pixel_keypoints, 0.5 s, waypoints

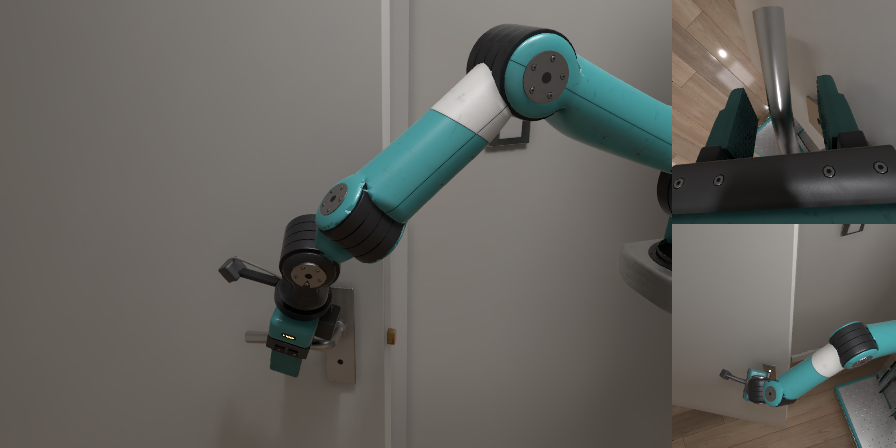R -58 163 913, -16 70 70, 26 -65 71, 52. Camera 1489, -3 -93 -36

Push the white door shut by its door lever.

R468596501455690522459672481
